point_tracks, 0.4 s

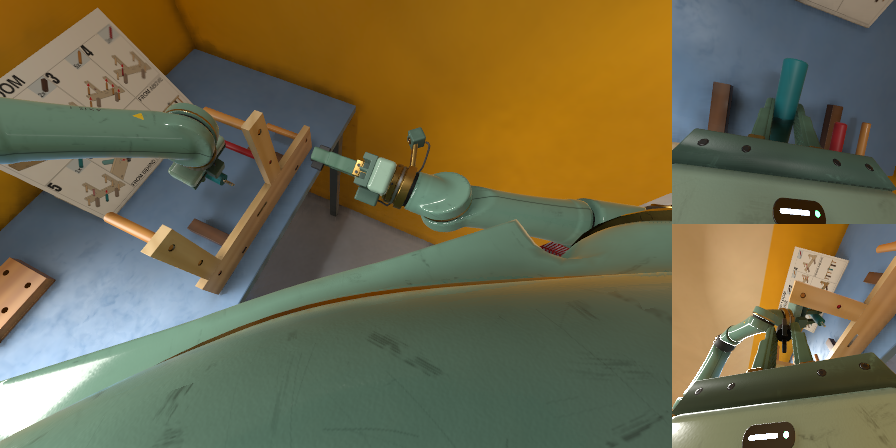R -23 -112 424, -91 -38 15, 19 -7 98, 20. L -301 -123 582, -36 6 93, 45 -86 23, 26. Base. Camera 632, 2 -39 -92
0: (389.0, 181.2, 0.406)
1: (318.1, 153.7, 0.405)
2: (324.0, 158.1, 0.444)
10: (196.1, 153.2, 0.471)
11: (209.4, 161.4, 0.587)
12: (197.9, 177.9, 0.577)
base: (0.000, 0.000, 0.000)

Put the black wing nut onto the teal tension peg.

0: (389.1, 181.2, 0.406)
1: (318.9, 154.2, 0.410)
2: (323.4, 157.6, 0.439)
10: (201.5, 159.0, 0.482)
11: (211.9, 167.1, 0.597)
12: (203.1, 180.0, 0.589)
